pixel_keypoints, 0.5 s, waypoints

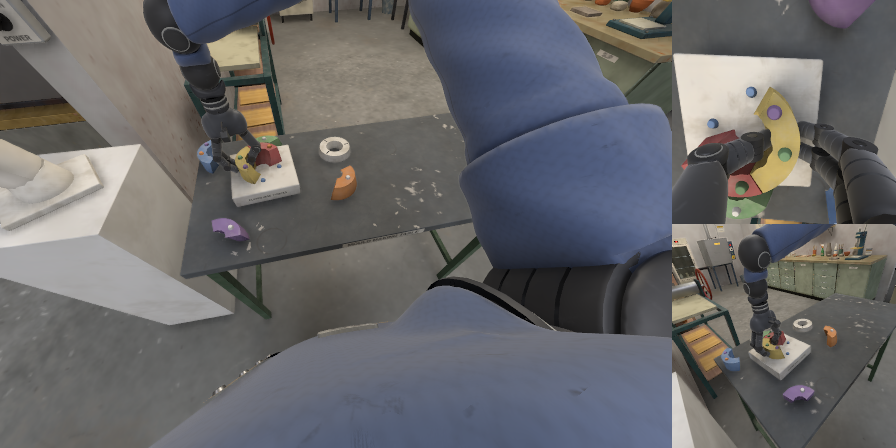R -302 -197 721, 1 56 83, -96 22 -14, 25, tips 0 -23 176, 15 24 178, -15 24 177. Base. Camera 577, 0 -55 -83

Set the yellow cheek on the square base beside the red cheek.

R391357501415405502398410500t500496500i500503500m500504500 B500500500
